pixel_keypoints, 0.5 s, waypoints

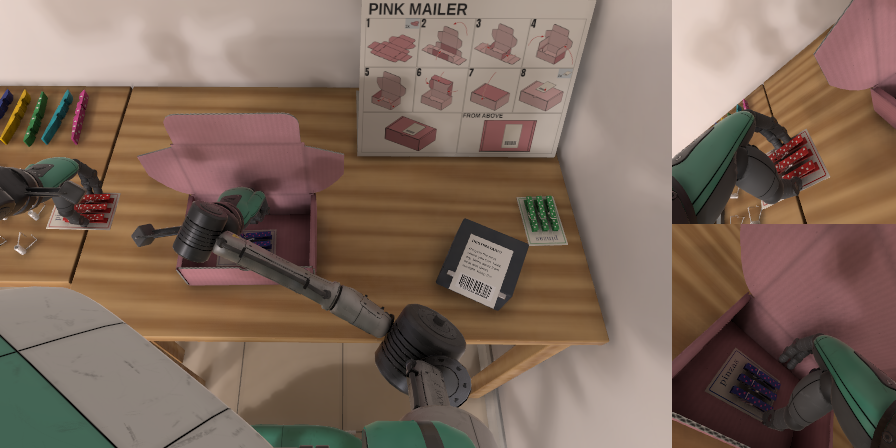R -157 11 815, 19 47 86, -2 -88 48, 67, tips 14 4 125, 24 87 126, 6 85 126, -10 42 57, -23 41 53. L -428 -34 783, 1 48 88, 1 88 -48, 46, tips 15 -15 125, 24 -75 125, 6 -76 125, -10 -42 56, -22 -42 51. Base. Camera 781, 0 -49 -87

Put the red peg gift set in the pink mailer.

R440426438453523443466453446t501500500i500502500m500505500r500498508l501498506 L261432478291512485297472477t503477495i499511498m499510497r500500500l501501500 B500500499
